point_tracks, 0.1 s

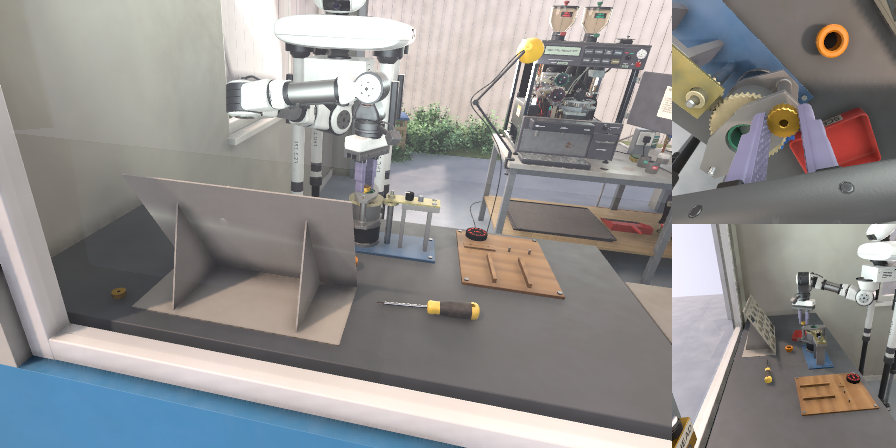R 68 -92 983, -4 90 42, -68 29 -68, 26. Base. Camera 517, 4 -90 -43
0: (367.5, 134.1, 0.932)
1: (369.7, 182.2, 0.999)
2: (357.6, 186.5, 0.968)
base: (0.000, 0.000, 0.000)

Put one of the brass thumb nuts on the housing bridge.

0: (366.9, 136.1, 0.935)
1: (367.1, 184.7, 0.996)
2: (359.3, 187.5, 0.976)
